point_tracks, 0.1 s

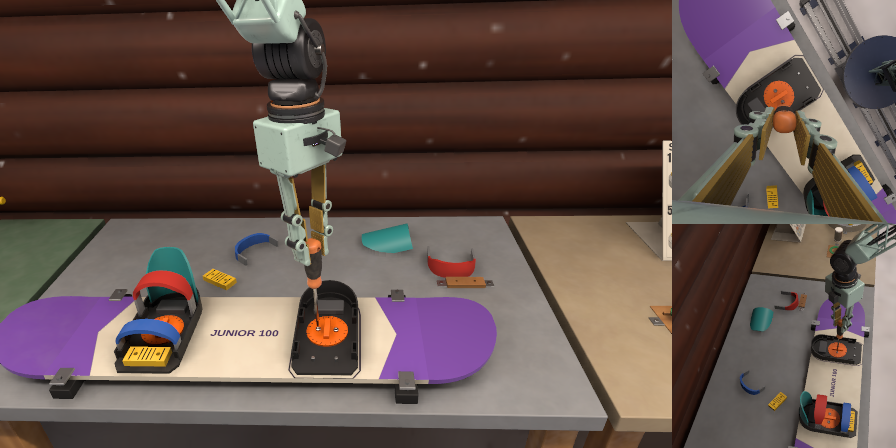R -46 40 857, 7 88 47, -69 38 -61, 32. Camera 717, -3 -86 -51
0: (303.1, 184.3, 0.800)
1: (319.7, 239.5, 0.872)
2: (299.0, 251.1, 0.841)

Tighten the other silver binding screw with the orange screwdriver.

0: (301.8, 185.1, 0.798)
1: (313.5, 240.3, 0.871)
2: (305.0, 250.7, 0.841)
